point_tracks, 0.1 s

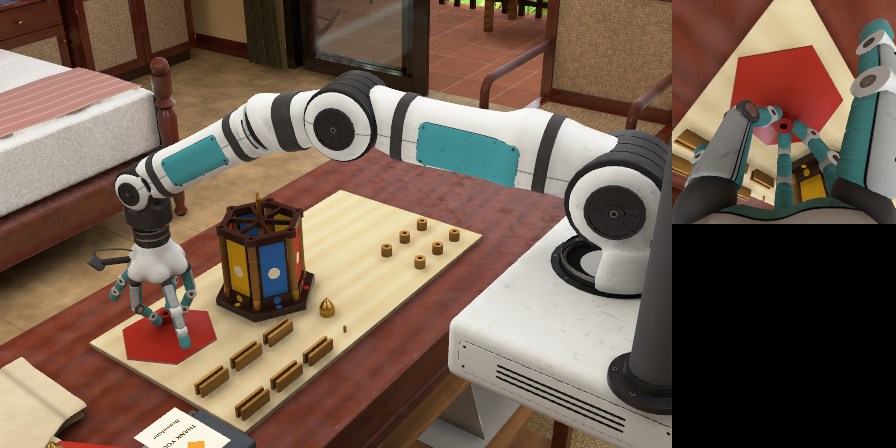R -298 157 1430, 4 87 48, 70 -37 61, 18, tips 0 -17 146, 106 -34 135, 9 14 146, -10 14 146, -105 -34 135. Base. Camera 875, -4 -87 -49
0: (154.4, 253.9, 1.372)
1: (155.5, 317.5, 1.418)
2: (173.3, 308.1, 1.441)
3: (0.000, -0.017, 0.146)
4: (0.106, -0.034, 0.135)
5: (0.009, 0.014, 0.146)
6: (-0.010, 0.014, 0.146)
7: (-0.105, -0.034, 0.135)
base: (0.000, 0.000, 0.000)

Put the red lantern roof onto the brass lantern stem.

0: (154.4, 253.6, 1.371)
1: (159.0, 315.3, 1.422)
2: (169.7, 309.6, 1.436)
3: (0.000, 0.002, 0.134)
4: (0.100, -0.032, 0.139)
5: (-0.001, -0.001, 0.136)
6: (-0.001, 0.000, 0.137)
7: (-0.099, -0.032, 0.139)
